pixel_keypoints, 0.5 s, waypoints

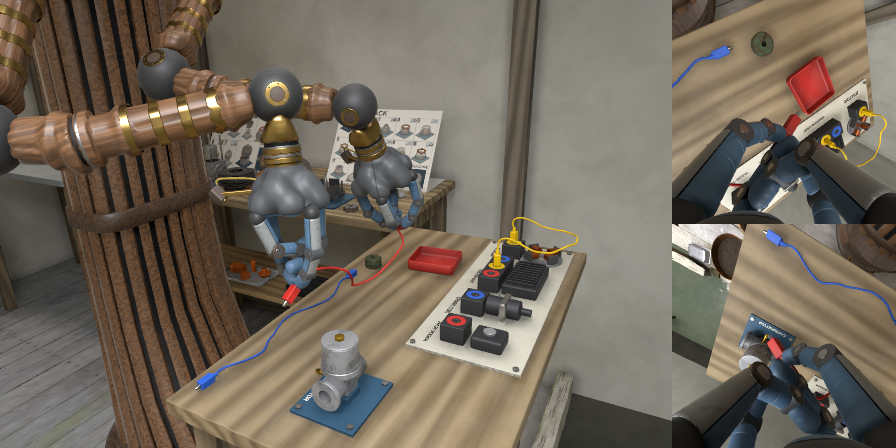R -62 86 814, 10 98 19, 76 -20 62, 0, tips 0 33 116, 10 0 176, 1 -8 151, -9 0 176. L 135 -2 1090, 36 75 56, 14 -63 76, 0, tips 0 -32 117, 10 0 175, 0 9 151, -10 0 175. Base. Camera 1323, -5 -94 -34

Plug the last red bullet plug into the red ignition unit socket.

R479436531505537542515529531t500501505i480500486m500489490r520500486 L563384526584461489588463485t500498505i480500486m500513487r520500486 B500500500
